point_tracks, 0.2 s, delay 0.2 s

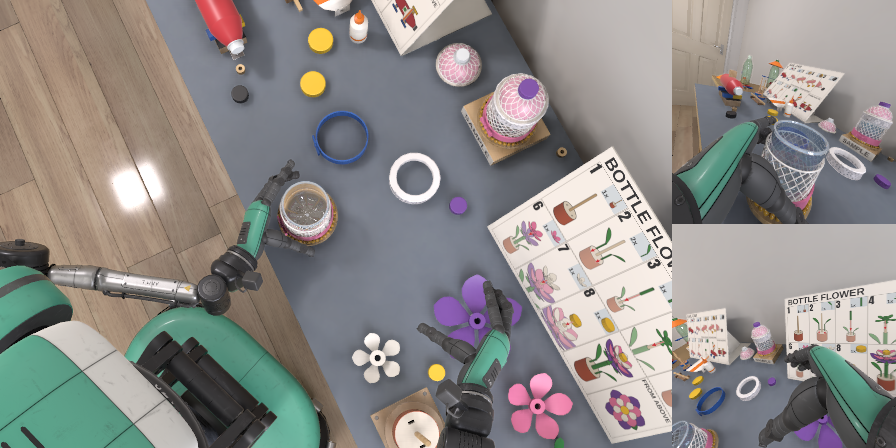R 185 131 1147, -37 -57 73, 86 -51 4, 96, tips 15 -12 123, 21 106 124, 4 106 125, -13 107 122, -28 104 102. L -57 -23 1347, 82 -20 54, 20 98 6, 96, tips 14 27 117, 25 -134 107, 4 -113 124, -13 -113 120, -28 -114 95. Base. Camera 1370, 0 -19 -98
0: (498.3, 364.5, 1.059)
1: (424.0, 328.5, 1.145)
2: (488.7, 289.1, 1.149)
3: (0.015, -0.012, 0.123)
4: (0.021, 0.106, 0.124)
5: (0.004, 0.106, 0.125)
6: (-0.013, 0.107, 0.122)
7: (-0.028, 0.104, 0.102)
10: (243.7, 224.0, 1.282)
11: (309.5, 242.0, 1.350)
12: (296.3, 178.6, 1.343)
13: (0.014, 0.027, 0.117)
14: (0.025, -0.134, 0.107)
15: (0.004, -0.113, 0.124)
16: (-0.013, -0.113, 0.120)
17: (-0.028, -0.114, 0.095)
base: (0.000, 0.000, 0.000)

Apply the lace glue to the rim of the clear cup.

10: (234.4, 221.6, 1.241)
11: (302.8, 240.4, 1.309)
12: (289.1, 174.9, 1.302)
13: (0.013, 0.029, 0.115)
